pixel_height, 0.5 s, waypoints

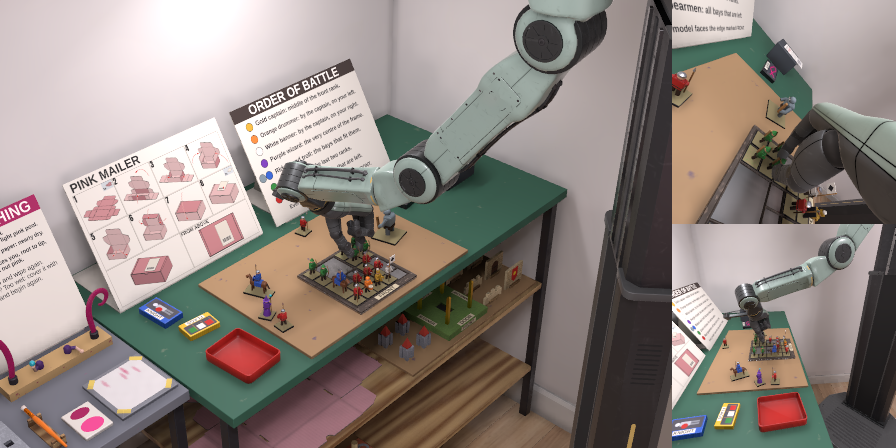R 30 1312 1890, 20 98 -10, 74 -8 67, 1, tips 19 41 148, 22 69 150, 8 54 76, -13 51 67. Base. Camera 1370, -1 55 83, 100 1 0

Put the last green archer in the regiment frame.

R354243066500500500506t500495500i499506500m500499500r500499501 B500500500
